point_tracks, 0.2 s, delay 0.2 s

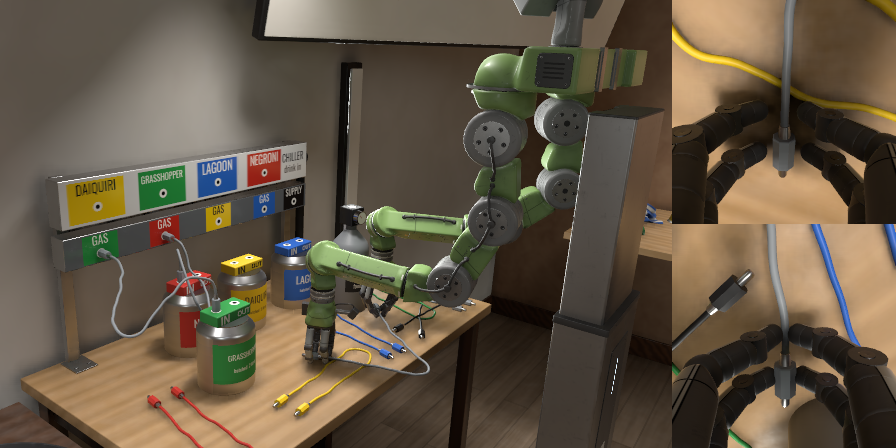R 120 238 1742, -3 96 29, -98 3 -21, 3, tips 19 -8 148, 18 11 148, -18 14 147, -18 -13 146. L -40 324 1548, -5 96 29, -21 27 -94, 20, tips 18 17 146, 18 -20 146, -18 -21 147, -18 22 147. Base. Camera 767, 4 -96 -28
0: (380.3, 268.2, 1.707)
1: (381.8, 308.2, 1.745)
2: (374.0, 308.6, 1.740)
3: (0.019, -0.008, 0.148)
4: (0.018, 0.011, 0.148)
5: (-0.018, 0.014, 0.147)
6: (-0.018, -0.013, 0.146)
10: (320.8, 309.2, 1.514)
11: (316.9, 357.5, 1.529)
12: (320.7, 349.8, 1.568)
13: (0.018, 0.017, 0.146)
14: (0.018, -0.020, 0.146)
15: (-0.018, -0.021, 0.147)
16: (-0.018, 0.022, 0.147)
base: (0.000, 0.000, 0.000)

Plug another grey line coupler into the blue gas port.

0: (380.1, 268.2, 1.707)
1: (381.2, 308.2, 1.744)
2: (374.3, 308.6, 1.740)
3: (0.019, 0.011, 0.138)
4: (0.018, -0.016, 0.134)
5: (-0.018, -0.010, 0.135)
6: (-0.018, 0.009, 0.136)
10: (321.3, 310.4, 1.514)
11: (318.0, 357.6, 1.535)
12: (320.7, 352.1, 1.562)
13: (0.018, 0.011, 0.146)
14: (0.018, -0.013, 0.146)
15: (-0.018, -0.011, 0.146)
16: (-0.018, 0.010, 0.146)
